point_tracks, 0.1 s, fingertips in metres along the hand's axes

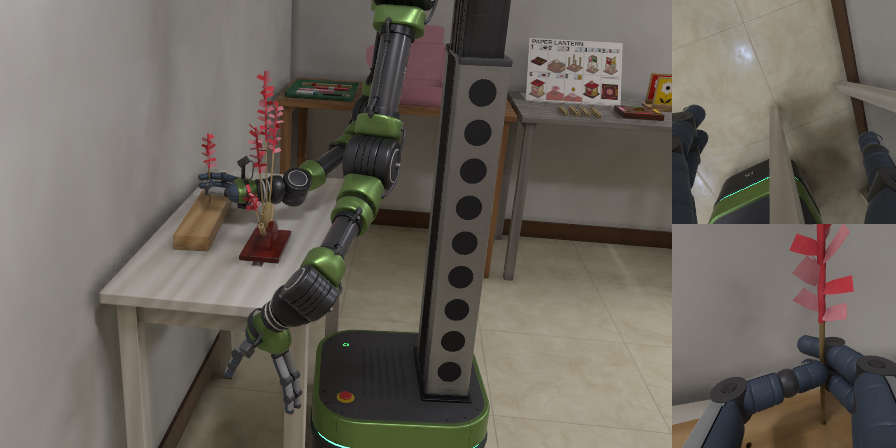R -337 -99 1770, -96 -15 24, 28 -36 89, 0, tips 0 21 122, 12 20 146, -12 21 146. L -140 302 1321, -16 92 35, -84 -31 44, 126, tips 0 75 145, 12 -74 147, -12 -74 147. Camera 1381, 4 -93 -36
0: (244.3, 189.8, 1.741)
1: (197.8, 184.6, 1.761)
2: (201.4, 182.1, 1.779)
3 thumb: (0.000, 0.021, 0.122)
4 index: (0.012, 0.020, 0.146)
5 middle: (-0.012, 0.021, 0.146)
10: (268.1, 329.2, 1.279)
11: (229.1, 369.8, 1.353)
12: (291.9, 402.1, 1.289)
13 thumb: (0.000, 0.075, 0.145)
14 index: (0.012, -0.074, 0.147)
15 middle: (-0.012, -0.074, 0.147)

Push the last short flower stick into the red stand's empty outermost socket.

0: (244.4, 189.3, 1.739)
1: (197.8, 184.1, 1.759)
2: (201.4, 181.6, 1.777)
3 thumb: (0.000, 0.026, 0.119)
4 index: (0.012, 0.010, 0.143)
5 middle: (-0.012, 0.012, 0.144)
10: (268.0, 329.2, 1.279)
11: (229.0, 369.8, 1.353)
12: (291.8, 402.2, 1.289)
